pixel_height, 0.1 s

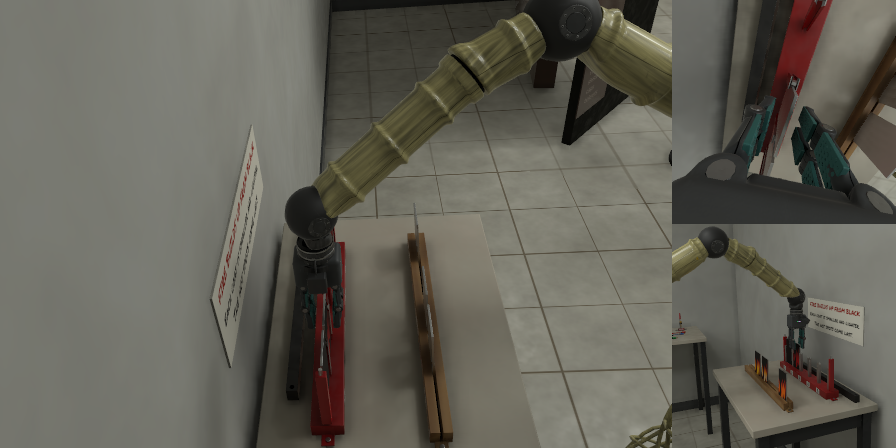R -83 857 802, 1 100 -1, 100 -1 -2, 34. Base. Camera 1009, -4 63 78, 100 7 0

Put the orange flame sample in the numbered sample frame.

R323301176500500500499 B500500500
